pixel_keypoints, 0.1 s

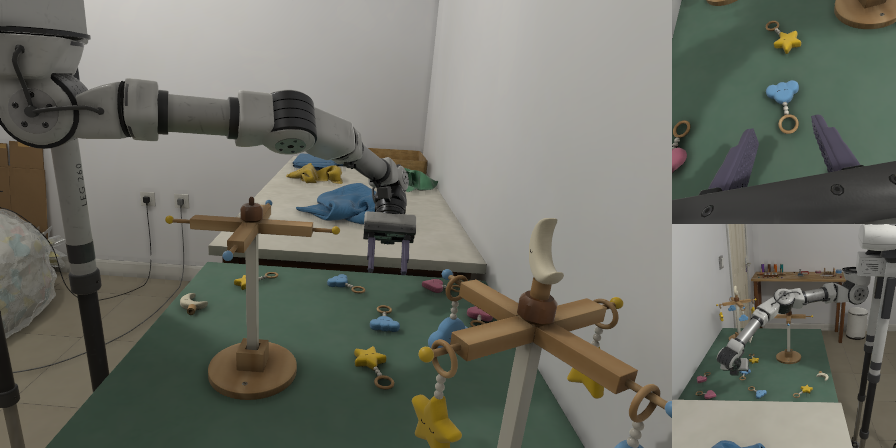R 108 90 958, -10 86 -50, -99 -8 7, 58. Base. Camera 456, 5 -95 -30

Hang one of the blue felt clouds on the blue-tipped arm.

R551499502569573501532569501 B500500500
